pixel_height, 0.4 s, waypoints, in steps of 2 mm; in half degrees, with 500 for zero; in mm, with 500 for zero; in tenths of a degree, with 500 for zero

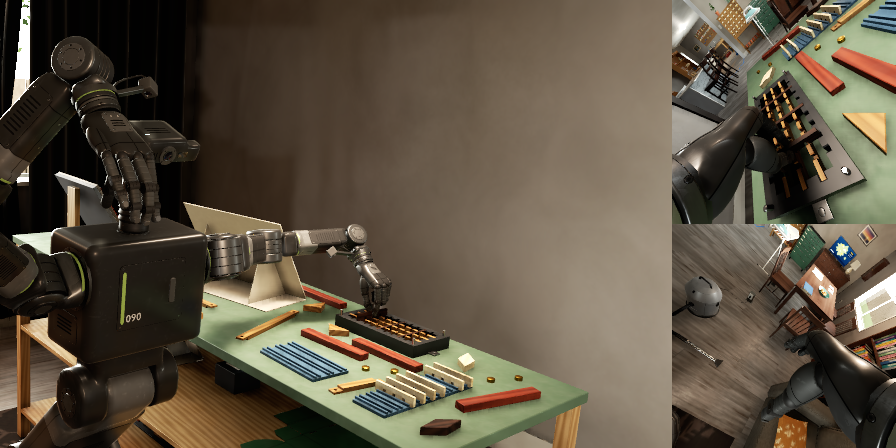R -286 209 1090, 0 100 0, 73 0 -68, 96, tips 15 -12 123, 21 106 124, 4 106 125, -13 107 122, -28 104 102. L 153 657 2119, 5 100 -5, -67 7 74, 0, tips 14 -36 125, 16 -58 126, 6 -44 70, -10 -41 62, -22 -40 56. Base. Camera 1572, 1 19 98, 100 -7 0

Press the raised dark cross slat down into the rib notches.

R127206681500500500500t500500500 L371310457500500500508t500506500i499495500m500500502r500500502l500500501 B500500500
